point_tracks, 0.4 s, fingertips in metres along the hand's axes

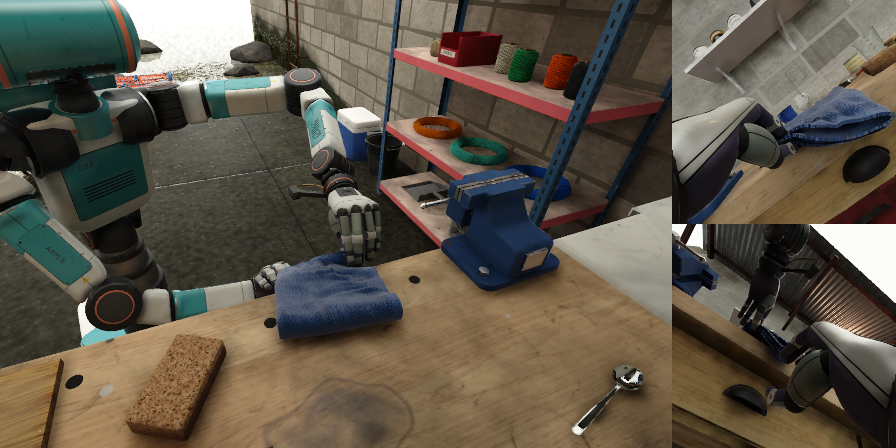R -82 145 693, 47 39 -79, -5 -89 -46, 50, tips 15 15 122, 21 80 123, 4 80 122, -12 81 119, -28 82 106. L 28 58 592, 16 98 -15, -19 18 97, 2, tips 21 -43 123, 22 -62 123, 10 -59 125, -13 -49 119, -28 -51 106. Camera 566, 2 -81 -58
0: (273.0, 267.0, 0.788)
1: (294.9, 310.2, 0.709)
2: (291.2, 282.2, 0.677)
3 thumb: (0.015, 0.015, 0.122)
4 index: (0.021, 0.080, 0.123)
5 middle: (0.004, 0.080, 0.122)
6 ring: (-0.012, 0.081, 0.119)
7 little: (-0.028, 0.082, 0.106)
10: (340.1, 188.7, 0.610)
11: (350.0, 257.9, 0.603)
12: (353.1, 256.8, 0.581)
13 thumb: (0.021, -0.043, 0.123)
14 index: (0.022, -0.062, 0.123)
15 middle: (0.010, -0.059, 0.125)
16 ring: (-0.013, -0.049, 0.119)
17 little: (-0.028, -0.051, 0.106)

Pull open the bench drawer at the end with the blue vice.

0: (278.8, 279.3, 0.757)
1: (302.5, 325.9, 0.678)
2: (298.9, 297.5, 0.646)
3 thumb: (0.015, 0.016, 0.122)
6 ring: (-0.012, 0.080, 0.119)
7 little: (-0.028, 0.082, 0.107)
10: (339.9, 189.1, 0.610)
11: (349.9, 258.1, 0.602)
12: (352.7, 257.2, 0.583)
13 thumb: (0.022, -0.083, 0.096)
14 index: (0.019, -0.035, 0.113)
15 middle: (0.005, -0.041, 0.116)
17 little: (-0.028, -0.052, 0.106)
